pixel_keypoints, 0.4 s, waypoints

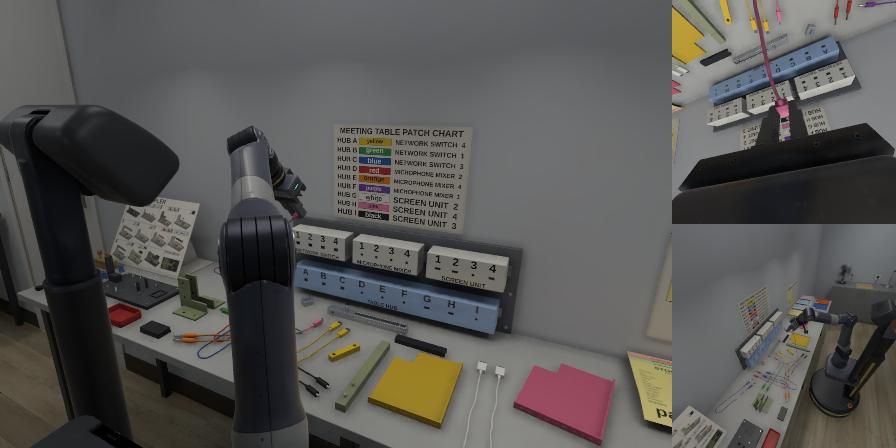R -94 -30 961, 37 55 75, -84 -16 53, 16. Base. Camera 640, -1 -96 -29

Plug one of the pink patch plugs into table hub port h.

R414406420443449447436448436 B500500500
